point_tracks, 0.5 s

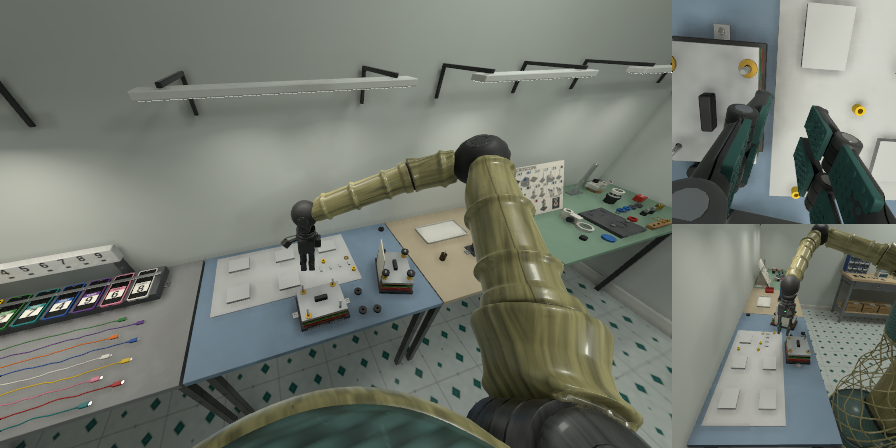R -106 145 847, -4 76 65, -8 -65 76, 31. Base. Camera 830, 0 -77 -64
0: (305.5, 238.5, 0.769)
1: (306.8, 266.7, 0.827)
2: (307.0, 256.1, 0.866)
base: (0.000, 0.000, 0.000)

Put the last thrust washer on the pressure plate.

0: (308.2, 230.5, 0.810)
1: (306.1, 257.2, 0.870)
2: (310.6, 247.9, 0.908)
